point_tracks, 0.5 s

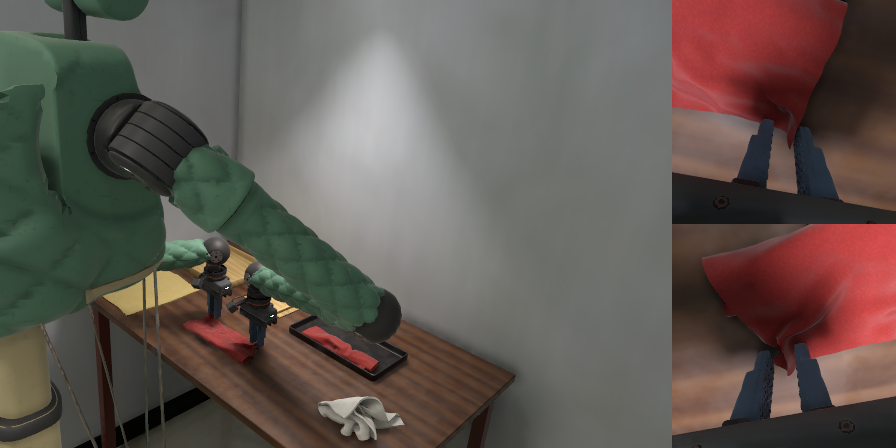R -231 340 1683, -9 93 35, -74 -30 60, 21. L -382 277 1812, -9 93 35, -75 -30 60, 20. Base. Camera 957, 9 -93 -35
0: (257.7, 303.3, 1.641)
1: (260.5, 342.5, 1.671)
2: (251.3, 336.7, 1.695)
10: (214.2, 276.6, 1.770)
11: (209.5, 308.5, 1.824)
12: (217.5, 313.5, 1.800)
base: (0.000, 0.000, 0.000)

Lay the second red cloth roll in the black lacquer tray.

0: (258.1, 297.0, 1.633)
1: (261.8, 336.9, 1.662)
2: (250.7, 330.6, 1.688)
10: (213.4, 271.2, 1.758)
11: (209.0, 302.6, 1.817)
12: (217.8, 308.7, 1.788)
